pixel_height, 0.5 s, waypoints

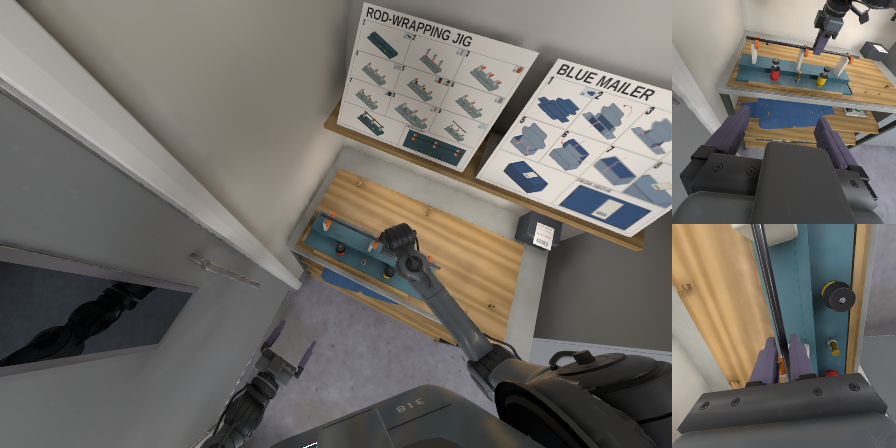R 189 820 238, 9 98 19, -43 21 -88, 19. L -111 757 -49, 47 42 78, 86 0 -51, 94. Base. Camera 957, 0 93 36, 100 0 0

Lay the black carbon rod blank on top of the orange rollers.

R389244150500500500506 L296335201 B500500500
